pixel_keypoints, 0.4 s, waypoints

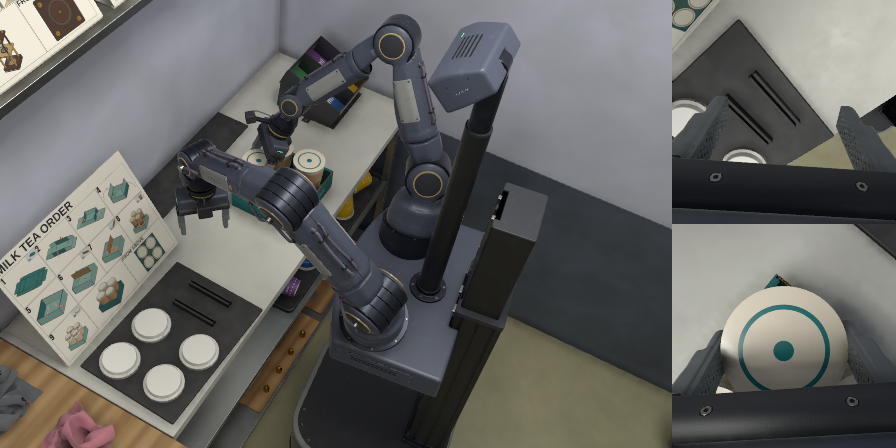R -207 -156 1947, -48 64 60, -28 -76 59, 86. L -309 3 1734, -8 63 77, 96 -17 24, 87. Base. Camera 1564, 9 -63 -77

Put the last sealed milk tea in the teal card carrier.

R441373510425440511418402509 L366450500 B500500500
